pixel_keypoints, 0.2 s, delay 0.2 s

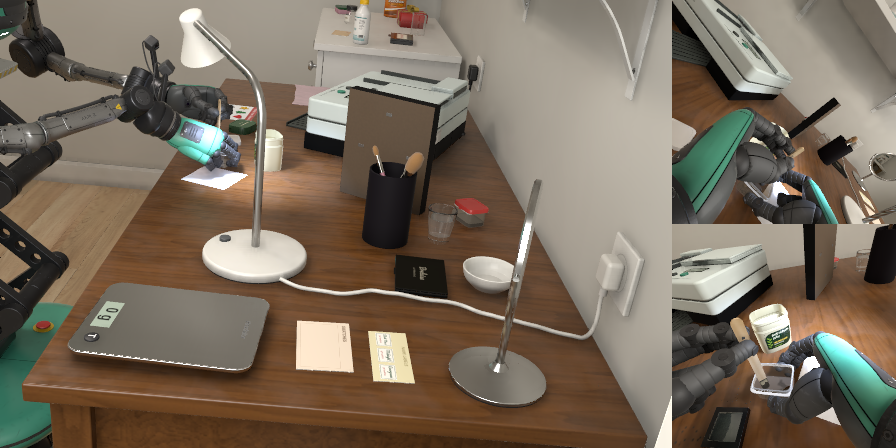R -235 -136 1510, 16 39 91, 95 19 -25, 32, tips 15 21 124, 24 67 125, 7 68 125, -10 43 56, -22 42 51. L -237 -226 1497, 49 49 -72, -86 13 -50, 0, tips 14 -41 124, 23 -53 125, 6 -53 125, -11 -43 56, -22 -42 51. Base. Camera 529, 9 -91 -41

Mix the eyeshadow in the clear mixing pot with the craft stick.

R365354500376396499393401501t501521495i499490497m499490497r500499501l500500500 L361302502377335502387334502t500485494i498509496m500509495r500500500l500500500
